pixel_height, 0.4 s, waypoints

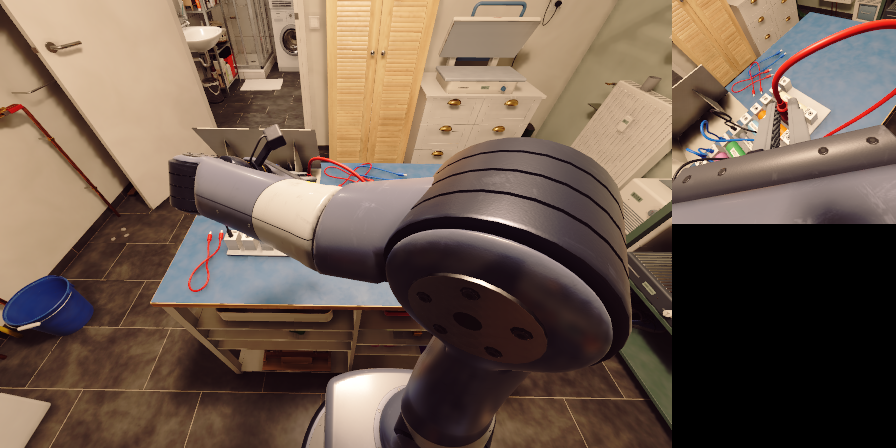R -59 327 422, 53 50 68, 79 0 -61, 12. Base. Camera 692, 0 74 68, 100 0 0

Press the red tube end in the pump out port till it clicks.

R306180364500500500488 B500500500
